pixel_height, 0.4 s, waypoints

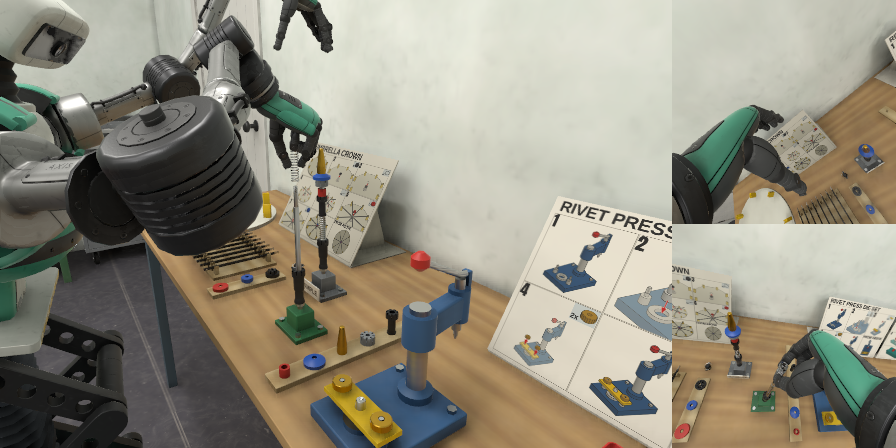R -71 135 741, -10 93 36, 97 1 24, 3, tips 15 34 124, 17 59 126, 6 45 63, -10 42 57, -22 41 52. L -69 -66 1011, 0 100 0, -90 0 -44, 96, tips 15 12 123, 21 -106 124, 4 -106 125, -13 -107 122, -28 -104 102. Base. Camera 468, 0 32 95, 100 1 0

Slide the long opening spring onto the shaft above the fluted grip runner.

R294167320499500499498t502509497i500492498m500500500r500499500l501499500 L303044534500500500500 B500500500
